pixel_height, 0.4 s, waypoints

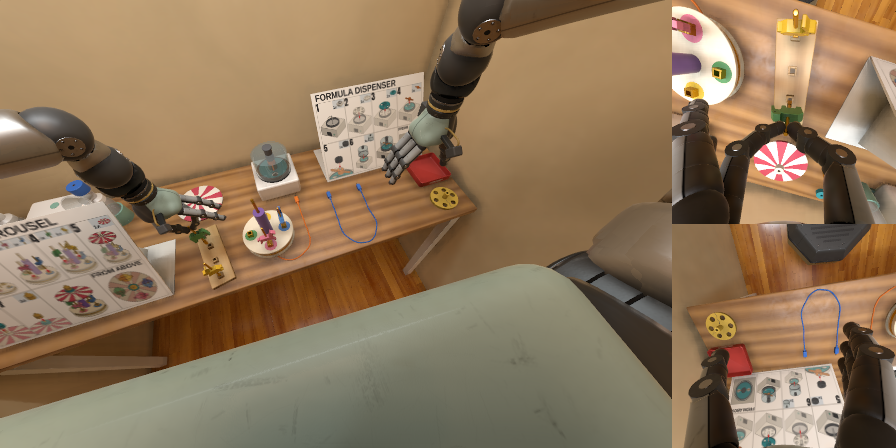R 201 401 407, 0 100 0, -96 0 -27, 126, tips 0 -75 145, 23 74 147, 0 74 147, -23 74 147. L -399 527 307, 9 100 4, -86 10 -51, 0, tips 0 13 144, 23 -88 141, 0 -5 146, -23 -87 141. Base. Camera 668, 0 86 52, 100 0 0

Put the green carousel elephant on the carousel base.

R416165267500500500500 L187225148500500500499t500492496i500503502m500513493r500508504 B500500500
